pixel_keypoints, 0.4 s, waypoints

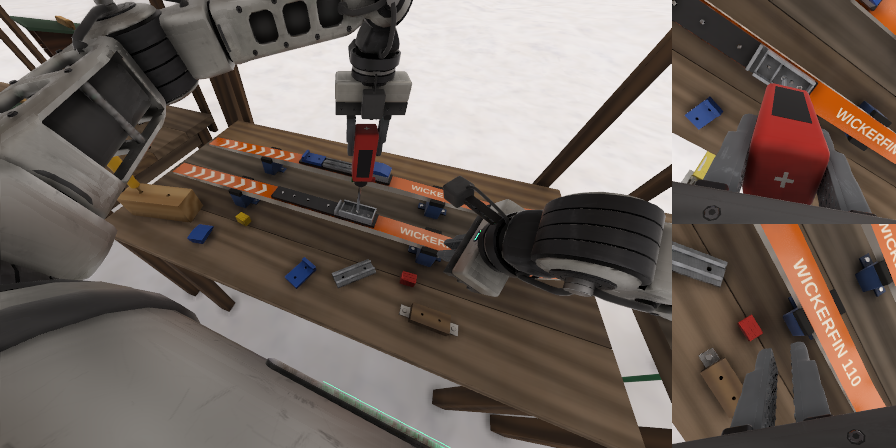R 192 44 380, -3 15 99, 58 -81 14, 13. L 55 -145 428, 0 62 78, 100 0 0, 42. Base. Head 23 52. Camera 517, 0 -62 -78

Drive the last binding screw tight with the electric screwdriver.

R665532500 L534295533538395526514395526 B500500500
